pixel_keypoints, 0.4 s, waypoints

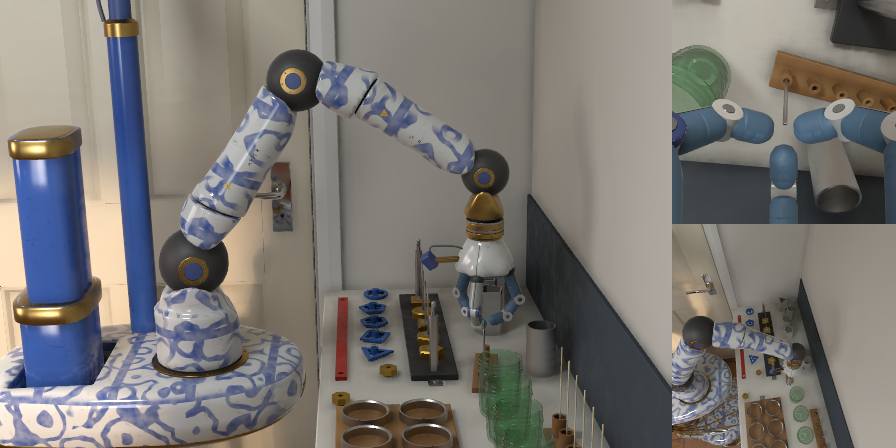R 239 163 1701, 3 96 27, 40 -25 88, 15, tips 0 -16 133, 14 8 132, -13 8 132. Base. Camera 720, -3 -97 -26

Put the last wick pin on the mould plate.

R645549502642660501649648503t500501499i500500500m500500500 B500500500
